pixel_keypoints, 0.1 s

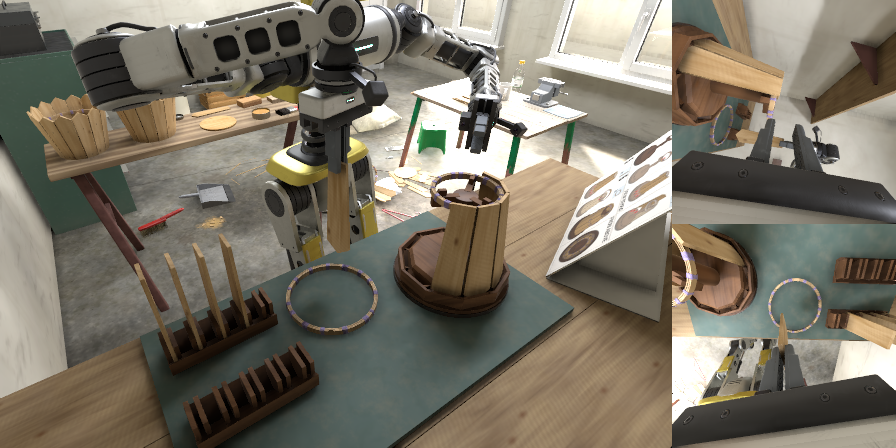R 3 -97 628, 1 81 59, -67 44 -60, 5. L 282 -166 785, -35 56 -75, -1 -81 -59, 26. Base. Camera 568, -1 -81 -59

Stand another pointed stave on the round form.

R530287541531393535525400539 L644342500642358500637390500 B500500500
